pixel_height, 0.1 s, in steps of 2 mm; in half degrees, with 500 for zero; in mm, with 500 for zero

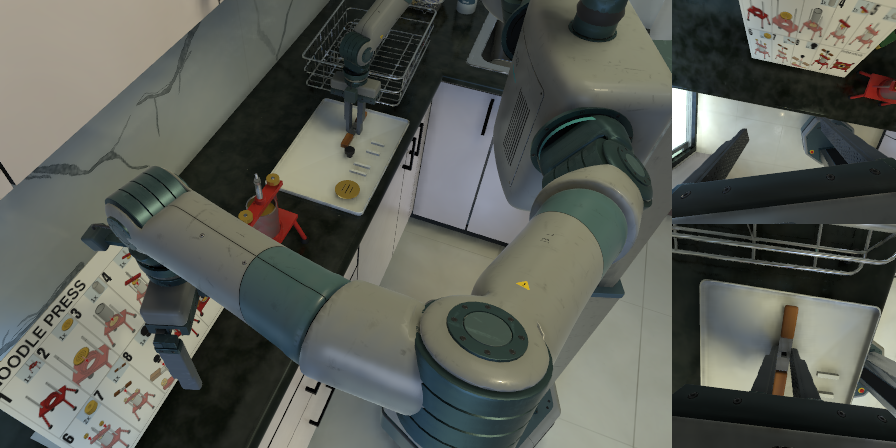R 55 1017 1202, 0 100 0, 92 0 -39, 22. L -183 661 349, 0 100 0, 6 0 100, 128. Camera 1891, 0 77 64, 100 0 0

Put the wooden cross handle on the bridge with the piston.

R353126439500500500494 L202332615500500500500
